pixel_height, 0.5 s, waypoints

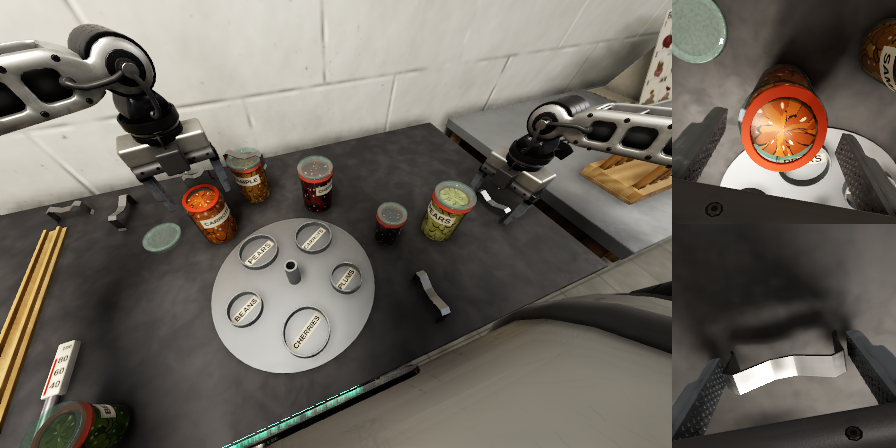R 368 399 377, 0 100 1, 48 1 -88, 96. L -256 300 310, -1 100 0, 85 0 52, 88. Base. Head -20 52. Camera 422, 0 78 62, 100 0 0

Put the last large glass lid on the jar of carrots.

R490203023499500500446 L197192123500502500500 B500500500
